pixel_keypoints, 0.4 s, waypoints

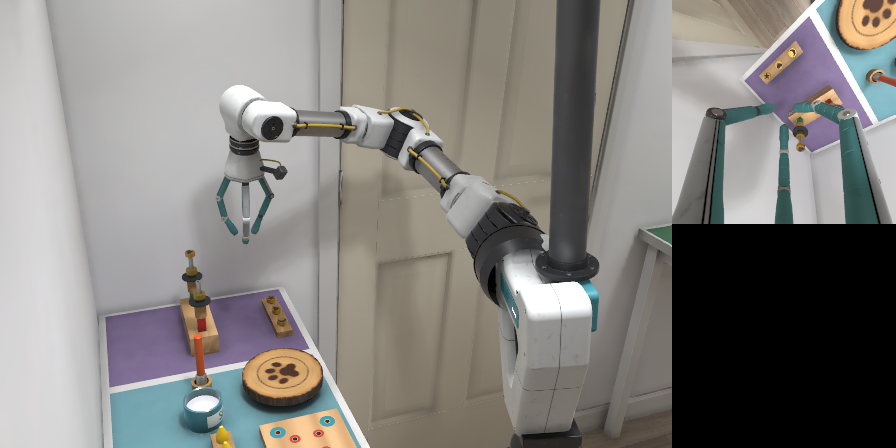R -198 19 1438, -7 83 55, -77 30 -56, 33, tips 0 -23 199, 20 12 200, -20 12 200. Base. Camera 1664, 2 -91 -42

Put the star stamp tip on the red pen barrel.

R436462535436512545429534539t500501500i500500500m500500500 B501501500
